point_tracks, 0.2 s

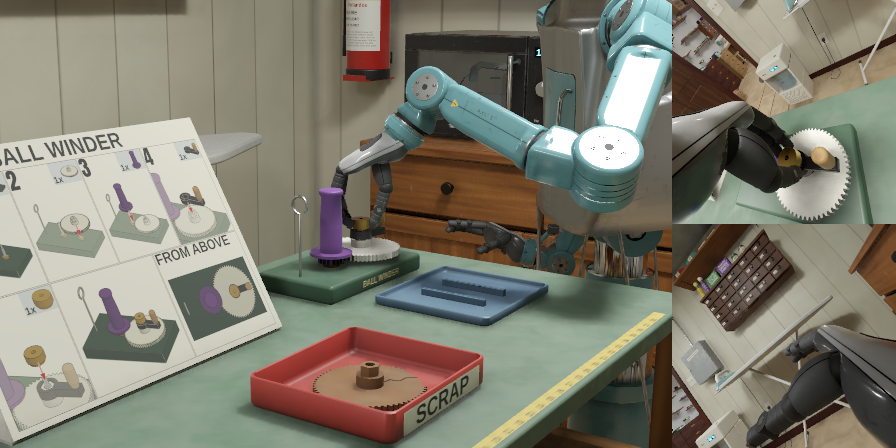R 293 31 2248, -87 6 -50, -46 -47 75, 96, tips 15 -12 123, 21 106 124, 4 106 125. L 40 -8 1551, -1 98 22, 100 1 -2, 22, tips 14 -29 124, 21 -67 125, 4 -65 125. Base. Camera 1270, 0 -98 -22
0: (507.6, 233.4, 2.307)
1: (480.5, 249.3, 2.204)
2: (451.4, 224.6, 2.291)
3: (0.015, -0.012, 0.123)
4: (0.021, 0.106, 0.124)
5: (0.004, 0.106, 0.125)
10: (361.8, 140.3, 1.524)
11: (374.4, 217.6, 1.550)
12: (347.5, 217.4, 1.551)
13: (0.014, -0.029, 0.124)
14: (0.021, -0.067, 0.125)
15: (0.004, -0.065, 0.125)
base: (0.000, 0.000, 0.000)

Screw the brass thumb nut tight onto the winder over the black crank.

0: (507.5, 233.3, 2.307)
1: (480.5, 249.2, 2.204)
2: (451.4, 224.5, 2.291)
10: (361.3, 141.1, 1.522)
11: (369.4, 219.0, 1.545)
12: (352.7, 217.8, 1.553)
13: (0.015, -0.040, 0.121)
14: (0.021, -0.057, 0.122)
15: (0.004, -0.062, 0.124)
